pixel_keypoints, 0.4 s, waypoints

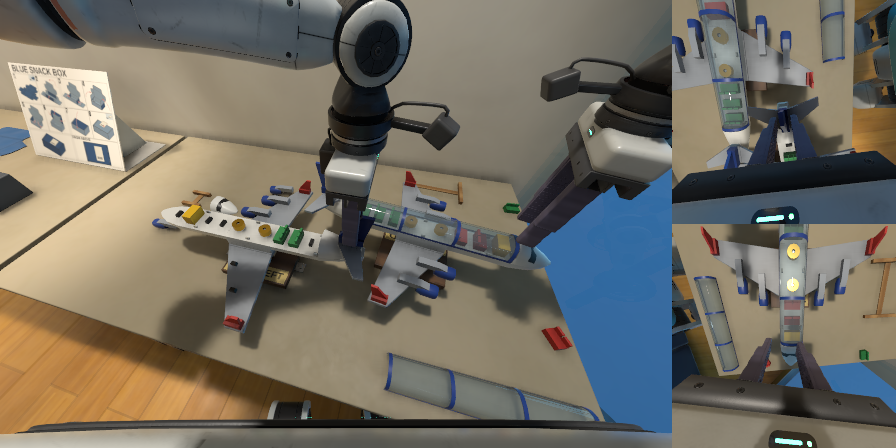R 312 4 361, 0 66 75, 50 -65 57, 45. L 28 12 387, 1 65 76, -26 73 -63, 25. Base. Head 0 49. Camera 475, 0 -66 -75

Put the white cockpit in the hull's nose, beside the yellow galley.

R755406499 L483339401483466423492439428 B500500500 E500500
